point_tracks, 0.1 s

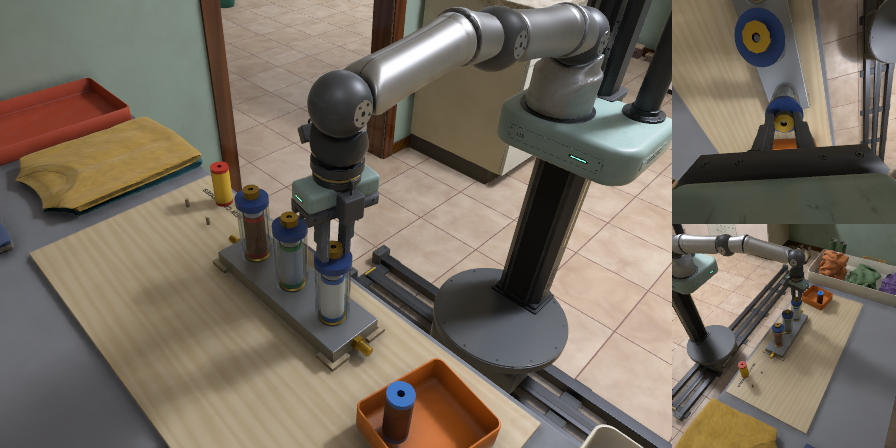R -4 35 758, -4 79 61, 84 -30 44, 25. Base. Camera 688, 1 -78 -63
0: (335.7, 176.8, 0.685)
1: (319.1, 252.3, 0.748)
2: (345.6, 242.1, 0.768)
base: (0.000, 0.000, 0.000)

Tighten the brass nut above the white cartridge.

0: (335.1, 176.4, 0.686)
1: (319.3, 247.5, 0.756)
2: (344.3, 246.6, 0.760)
